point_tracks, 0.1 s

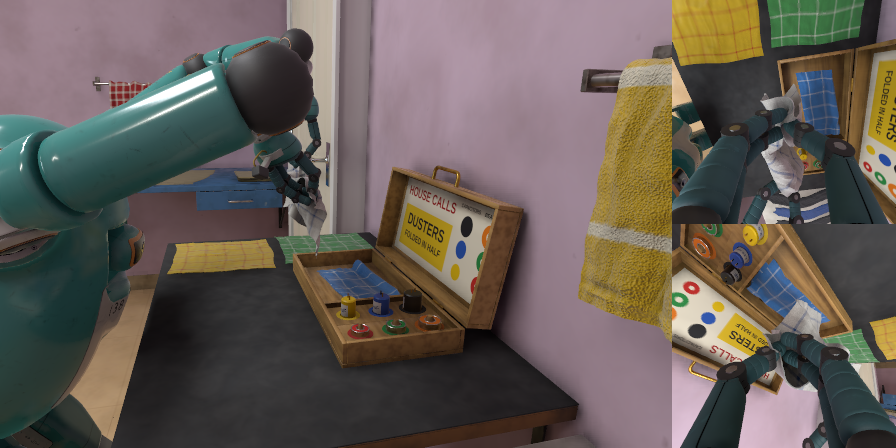R -53 -58 894, 47 68 56, -85 17 50, 0, tips 0 -7 147, 12 5 147, -12 6 148. L -82 -141 1028, 0 96 28, 100 -2 6, 0, tips 0 8 146, 12 -4 148, -12 -7 146. Base. Camera 413, 2 -97 -25
0: (273.5, 144.3, 0.827)
1: (311.8, 191.7, 0.889)
2: (303.3, 193.8, 0.899)
3: (0.000, -0.007, 0.147)
4: (0.012, 0.005, 0.147)
5: (-0.012, 0.006, 0.148)
10: (296.5, 103.1, 0.995)
11: (302.6, 159.1, 1.029)
12: (293.5, 159.3, 1.028)
13: (0.000, 0.008, 0.146)
14: (0.012, -0.004, 0.148)
15: (-0.012, -0.007, 0.146)
base: (0.000, 0.000, 0.000)

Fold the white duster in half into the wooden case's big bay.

0: (270.1, 135.3, 0.821)
1: (308.9, 185.0, 0.880)
2: (300.0, 188.1, 0.888)
3: (0.000, 0.003, 0.142)
4: (0.012, -0.002, 0.144)
5: (-0.012, -0.003, 0.144)
10: (292.2, 107.8, 1.009)
11: (298.4, 163.4, 1.032)
12: (289.4, 163.6, 1.030)
13: (0.000, 0.001, 0.143)
14: (0.012, 0.004, 0.145)
15: (-0.012, -0.003, 0.145)
